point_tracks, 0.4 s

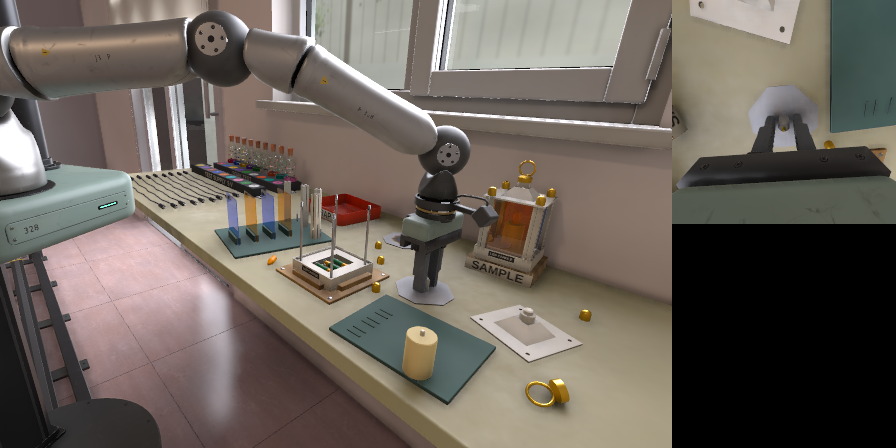R 155 100 624, -4 94 33, -74 19 -65, 25. Base. Camera 1052, 5 -94 -33
0: (433.7, 214.7, 0.585)
1: (431.8, 276.7, 0.639)
2: (416.8, 284.3, 0.610)
base: (0.000, 0.000, 0.000)

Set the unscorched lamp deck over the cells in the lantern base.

0: (433.6, 214.5, 0.585)
1: (430.1, 277.4, 0.636)
2: (418.6, 283.3, 0.614)
